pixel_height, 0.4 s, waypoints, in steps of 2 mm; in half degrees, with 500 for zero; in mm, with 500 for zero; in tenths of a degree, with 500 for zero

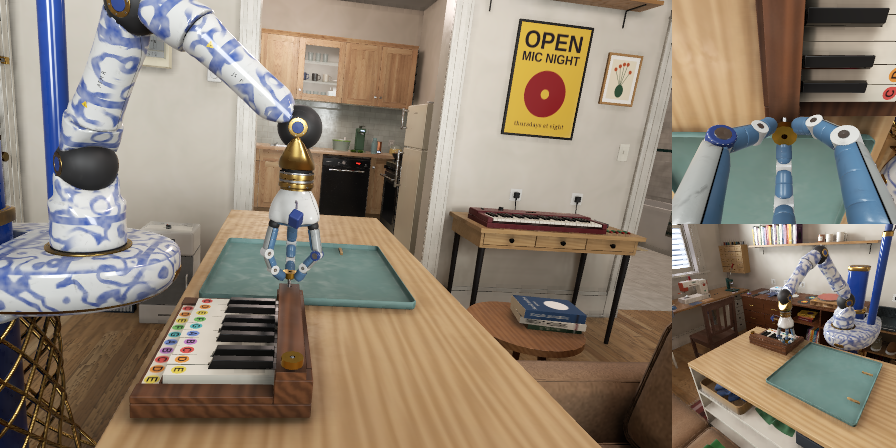R -60 258 745, 0 100 -1, -92 0 40, 20, tips 0 -17 146, 15 9 146, -17 10 146. Base. Camera 1209, 2 22 98, 100 -8 0

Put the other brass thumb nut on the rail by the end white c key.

R290272475500500500485t499511495i487493493m516491491 B500500500
